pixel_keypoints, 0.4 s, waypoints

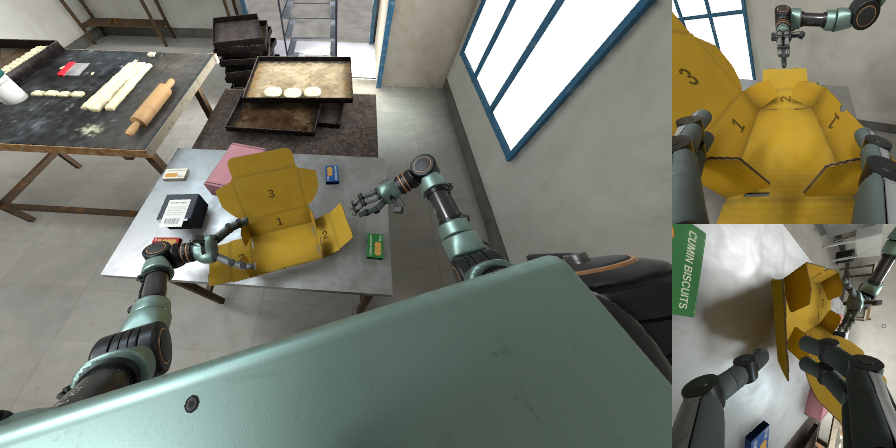R 76 -41 740, -78 49 40, -57 -27 -78, 29, tips 0 -24 146, 12 23 147, -12 23 147. L -283 59 712, 95 -16 27, 26 87 -42, 126, tips 0 80 143, 12 -78 145, -12 -78 144. Base. Camera 736, 0 -51 -86

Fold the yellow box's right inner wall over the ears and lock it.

R553450501526484506517475495t500500501i500501500m500501500 L369537502413559503408497502t500495503i500506502m500502502 B501501500
